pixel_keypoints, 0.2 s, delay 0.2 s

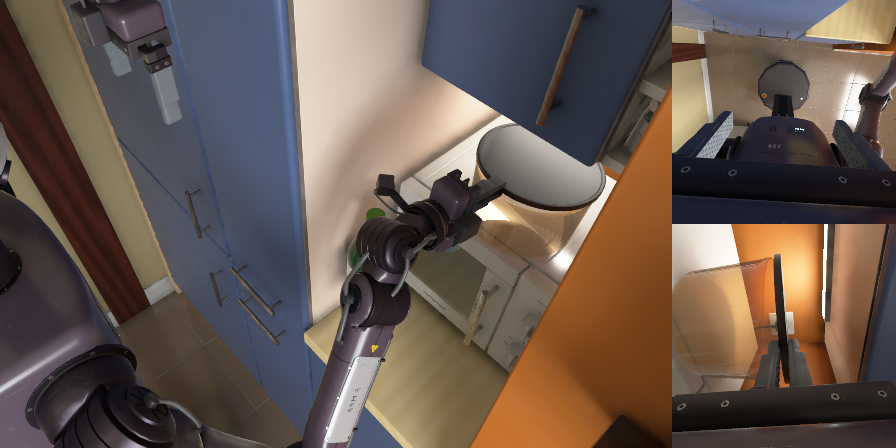R 235 -54 834, 80 -39 45, 8 -68 -73, 9. L -226 -162 661, 0 64 77, 66 58 -48, 110. Camera 1040, 0 -64 -77

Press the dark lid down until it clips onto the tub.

R596494501650462506658430493 L279151500
